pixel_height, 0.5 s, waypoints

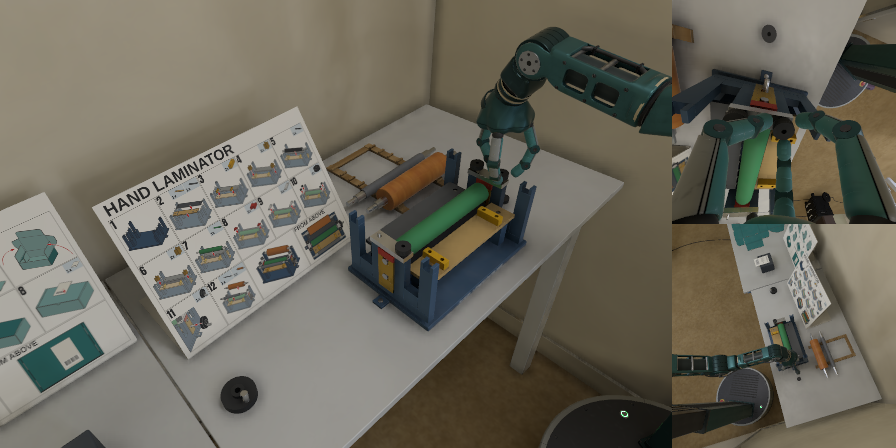R 283 538 743, 7 99 -13, 45 -15 -88, 32, tips 0 -24 152, 21 12 152, -21 12 153. Base. Camera 695, -5 66 75, 100 7 0

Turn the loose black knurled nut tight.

R501170156500509500491t500504501i496498501m505497500 B500500500
